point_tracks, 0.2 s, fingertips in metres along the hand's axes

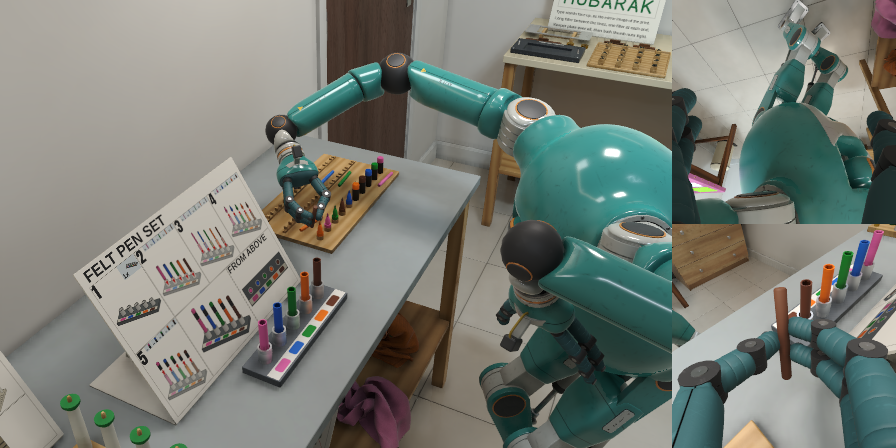R -49 -18 1375, 32 82 -48, -94 21 -26, 4, tips 0 -11 145, 12 10 147, -12 10 147. L 305 171 954, 31 60 74, -68 -40 61, 126, tips 0 75 145, 12 -74 147, -12 -74 147. Base. Camera 888, 0 -83 -56
0: (295.0, 169.3, 1.433)
1: (317.1, 213.0, 1.378)
2: (306.3, 215.3, 1.372)
3 thumb: (0.000, -0.011, 0.145)
4 index: (0.012, 0.010, 0.147)
5 middle: (-0.012, 0.010, 0.147)
10: (538.8, 298.9, 0.866)
11: (503.4, 316.9, 0.999)
12: (592.3, 368.3, 0.910)
13 thumb: (0.000, 0.075, 0.145)
14 index: (0.012, -0.074, 0.147)
15 middle: (-0.012, -0.074, 0.147)
base: (0.000, 0.000, 0.000)

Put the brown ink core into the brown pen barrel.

0: (302.5, 181.1, 1.408)
1: (317.8, 220.7, 1.330)
2: (308.0, 222.1, 1.326)
3 thumb: (0.000, 0.002, 0.140)
4 index: (0.012, 0.000, 0.143)
5 middle: (-0.012, 0.000, 0.143)
10: (538.8, 298.9, 0.866)
11: (503.3, 317.0, 0.999)
12: (592.3, 368.4, 0.910)
